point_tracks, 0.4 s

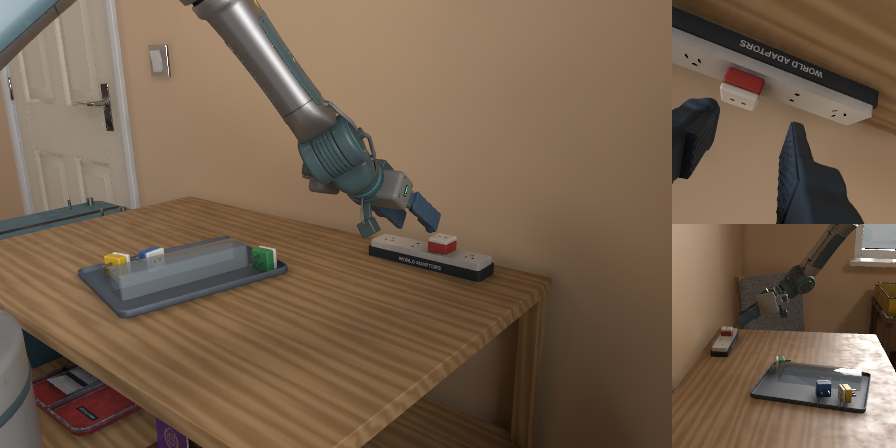R 114 -10 1000, 48 37 80, -83 -12 55, 48. Base. Camera 1152, -2 -96 -28
0: (371.7, 187.7, 0.905)
1: (419.3, 219.4, 0.981)
2: (384.1, 214.9, 1.019)
base: (0.000, 0.000, 0.000)

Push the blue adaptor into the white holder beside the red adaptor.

0: (319.6, 182.9, 0.889)
1: (354.0, 215.8, 0.989)
2: (315.1, 217.0, 1.002)
